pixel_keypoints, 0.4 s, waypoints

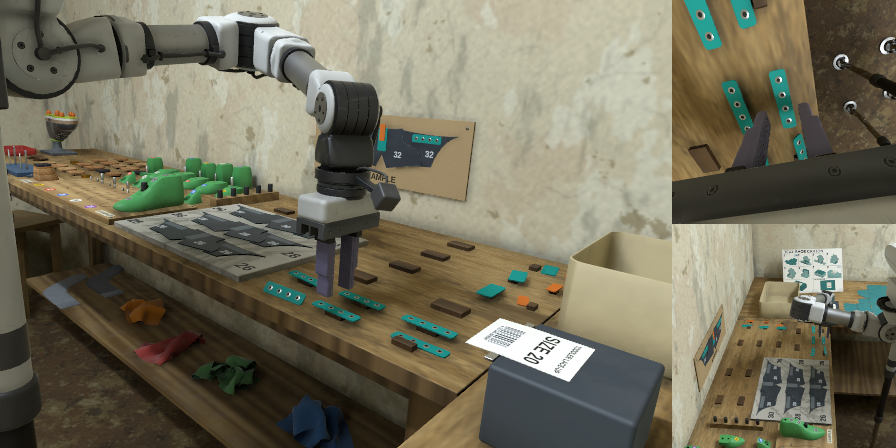R 0 78 645, -6 97 25, -66 15 -74, 32. Base. Camera 280, 6 -97 -24

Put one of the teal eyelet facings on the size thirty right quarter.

R504487508510610504487625510
